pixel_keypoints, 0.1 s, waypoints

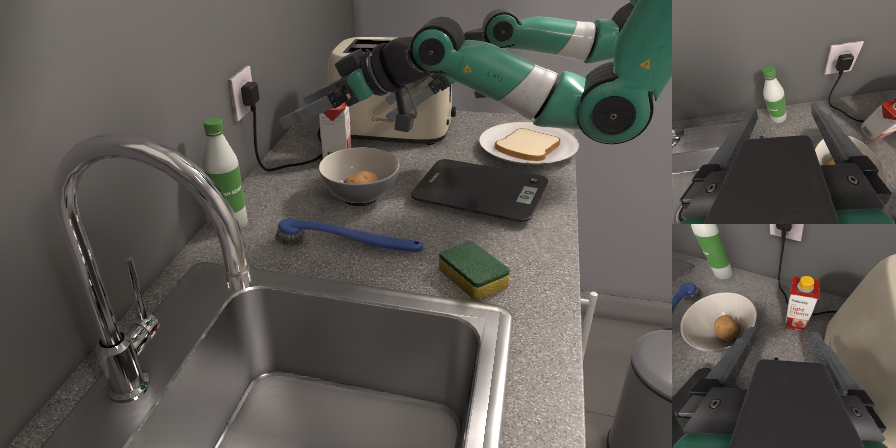R 112 -231 1181, -77 51 38, 5 -54 84, 80. L -56 -179 942, -79 26 55, 37 -52 77, 80. Base. Camera 577, -6 -84 -54

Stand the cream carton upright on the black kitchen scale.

R576258512522319517528292515 L526285499 B500500500
